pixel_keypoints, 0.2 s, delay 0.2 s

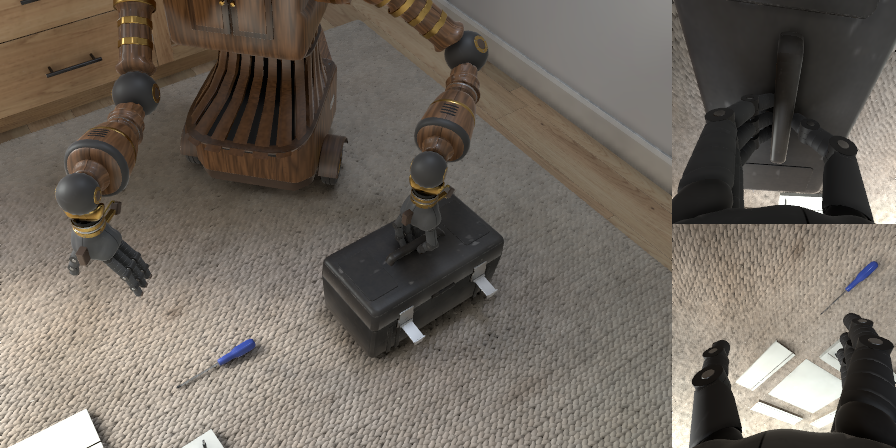R -463 104 1409, -2 67 74, 98 16 -12, 126, tips 0 -75 145, 23 74 147, 0 74 147, -23 74 147. L 186 45 1600, -2 67 74, 60 60 -53, 16, tips 0 15 144, 23 -17 146, 0 -18 146, -23 -19 146. Camera 1416, 1 -67 -74

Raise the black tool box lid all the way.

R260516500241566500308584500 L602482494599540497592532491t500477488i500514495m500513495r500516494
